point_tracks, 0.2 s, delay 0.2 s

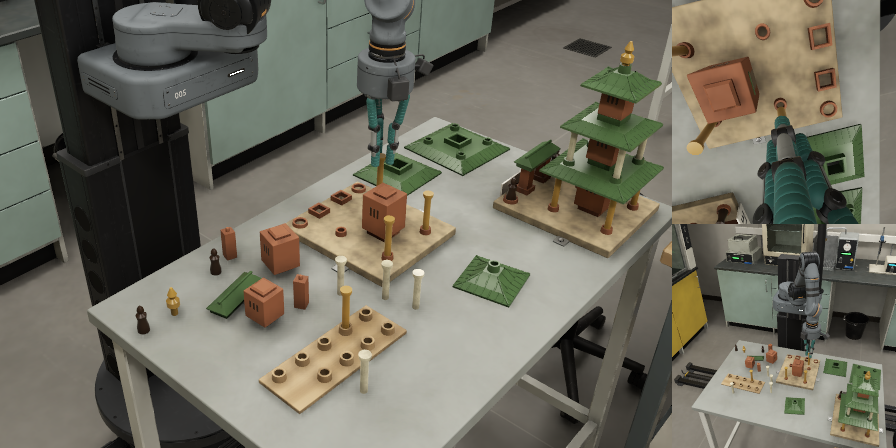R 84 -126 1453, -2 83 56, -98 -13 17, 17. Camera 856, 0 -82 -57
0: (383.5, 96.3, 1.387)
1: (390.1, 156.6, 1.450)
2: (370.3, 154.2, 1.457)

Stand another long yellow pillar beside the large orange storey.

0: (383.2, 107.5, 1.400)
1: (389.5, 166.5, 1.464)
2: (371.9, 164.5, 1.470)
